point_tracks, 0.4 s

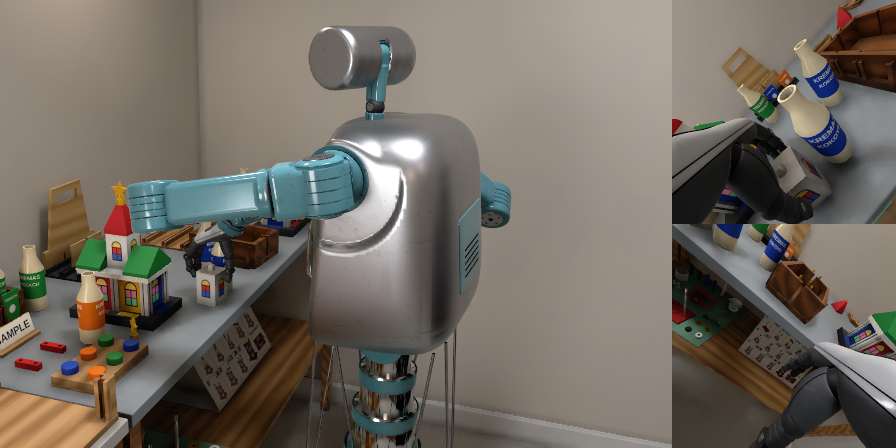R 28 107 1816, 4 96 27, -92 -7 40, 96, tips 15 -12 123, 21 106 124, 4 106 125. L -285 114 1532, -4 95 31, 92 16 -36, 68, tips 15 -5 124, 21 -88 125, 5 -88 125. Base. Camera 664, 4 -95 -31
0: (343.3, 219.8, 1.783)
1: (365.0, 264.2, 1.793)
2: (325.8, 260.2, 1.839)
3: (0.015, -0.012, 0.123)
4: (0.021, 0.106, 0.124)
5: (0.004, 0.106, 0.125)
10: (210.6, 222.8, 1.495)
11: (227.7, 276.0, 1.516)
12: (195.3, 268.9, 1.548)
13: (0.015, -0.005, 0.124)
14: (0.021, -0.088, 0.125)
15: (0.005, -0.088, 0.125)
base: (0.000, 0.000, 0.000)

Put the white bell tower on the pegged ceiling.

0: (343.4, 219.8, 1.783)
1: (365.0, 264.1, 1.793)
2: (325.8, 260.1, 1.839)
10: (210.6, 222.7, 1.495)
11: (225.0, 275.3, 1.519)
12: (197.9, 269.3, 1.545)
13: (0.015, -0.013, 0.124)
14: (0.021, -0.080, 0.125)
15: (0.005, -0.080, 0.125)
